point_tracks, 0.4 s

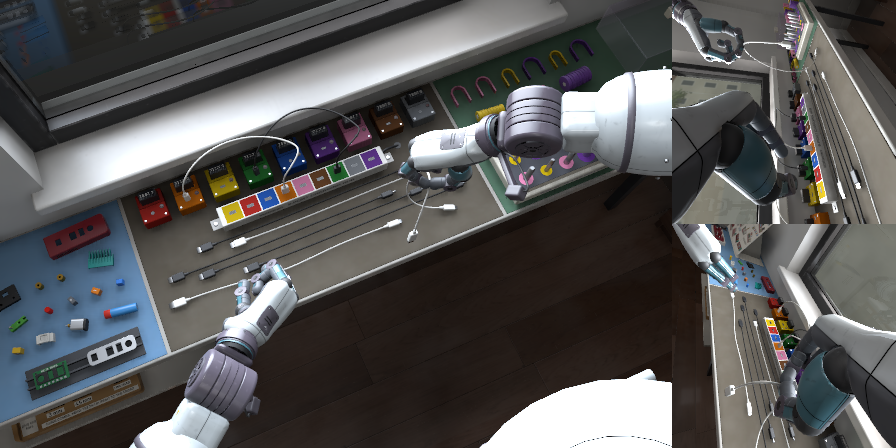R 164 -71 1146, -2 38 93, -97 -23 8, 0, tips 24 50 134, 28 65 136, 9 56 79. L -142 99 1169, -35 -38 86, -81 59 -7, 13, tips 21 -34 153, 23 -82 155, 9 -54 93. Base. Camera 1299, 0 -37 -93
0: (439.7, 150.0, 1.035)
1: (433.9, 184.1, 1.145)
2: (422.7, 181.4, 1.147)
3: (0.024, 0.050, 0.134)
4: (0.028, 0.065, 0.136)
5: (0.009, 0.056, 0.079)
10: (273.5, 311.8, 1.066)
11: (247.9, 283.9, 1.168)
12: (263.1, 272.9, 1.170)
13: (0.021, -0.034, 0.153)
14: (0.023, -0.082, 0.155)
15: (0.009, -0.054, 0.093)
base: (0.000, 0.000, 0.000)

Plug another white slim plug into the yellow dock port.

0: (480.5, 120.8, 0.989)
1: (471.4, 158.0, 1.101)
2: (459.6, 158.4, 1.100)
3: (0.025, 0.061, 0.128)
4: (0.030, 0.055, 0.130)
10: (319.7, 289.2, 1.081)
11: (299.3, 258.8, 1.187)
12: (315.9, 250.8, 1.186)
14: (0.022, -0.082, 0.155)
